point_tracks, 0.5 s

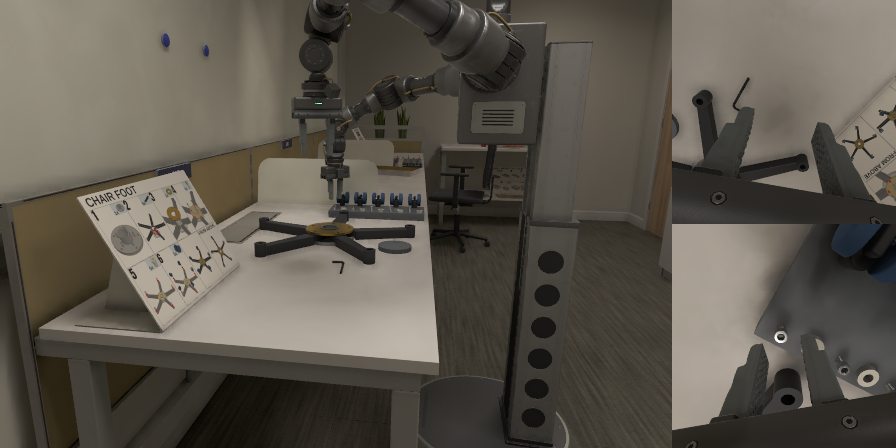R -3 -112 1925, 0 97 24, 83 -13 54, 29. L -44 -172 1118, 0 97 23, -97 5 -23, 50. Base. Camera 429, 0 -97 -24
0: (334.2, 165.3, 1.897)
1: (329.1, 195.7, 1.912)
2: (339.3, 194.5, 1.938)
10: (315.7, 96.5, 1.090)
11: (301.2, 149.8, 1.110)
12: (330.6, 149.3, 1.126)
base: (0.000, 0.000, 0.000)

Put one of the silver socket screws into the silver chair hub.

0: (333.7, 172.1, 1.902)
1: (328.6, 202.4, 1.917)
2: (338.7, 201.1, 1.944)
10: (315.6, 96.5, 1.090)
11: (301.2, 149.9, 1.110)
12: (330.6, 149.4, 1.126)
